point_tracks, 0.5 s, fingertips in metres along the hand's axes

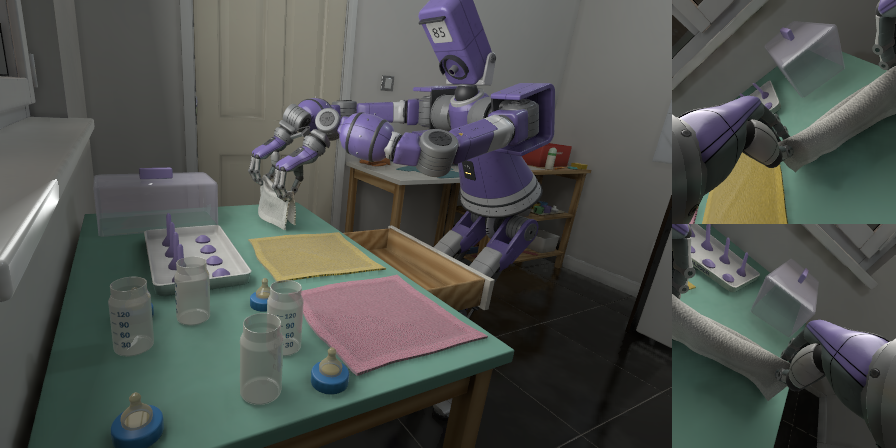R -222 -136 1252, -8 95 30, -88 8 -47, 5, tips 17 42 122, 20 61 125, 4 62 125, -13 57 122. L -131 -78 1090, -8 95 30, 88 -8 47, 5, tips 17 -40 123, 22 -60 125, 4 -60 125, -12 -55 122. Base. Camera 1142, 7 -95 -30
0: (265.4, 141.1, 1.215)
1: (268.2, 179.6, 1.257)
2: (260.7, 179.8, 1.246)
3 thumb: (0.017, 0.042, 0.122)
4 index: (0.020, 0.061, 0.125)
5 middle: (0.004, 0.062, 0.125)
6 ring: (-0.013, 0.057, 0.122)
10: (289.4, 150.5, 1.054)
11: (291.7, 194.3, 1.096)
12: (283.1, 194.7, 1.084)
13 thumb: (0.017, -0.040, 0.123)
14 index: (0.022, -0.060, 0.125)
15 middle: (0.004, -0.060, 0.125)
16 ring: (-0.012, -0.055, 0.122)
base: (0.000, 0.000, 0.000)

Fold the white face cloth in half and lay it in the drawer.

0: (271.8, 130.0, 1.211)
1: (273.9, 169.0, 1.253)
2: (267.8, 169.1, 1.243)
3 thumb: (0.019, 0.065, 0.111)
4 index: (0.020, 0.044, 0.119)
5 middle: (0.004, 0.053, 0.122)
6 ring: (-0.013, 0.056, 0.122)
10: (296.8, 137.8, 1.049)
11: (298.0, 182.3, 1.090)
12: (291.2, 182.5, 1.080)
13 thumb: (0.019, -0.065, 0.111)
14 index: (0.020, -0.043, 0.118)
15 middle: (0.005, -0.050, 0.121)
16 ring: (-0.012, -0.054, 0.122)
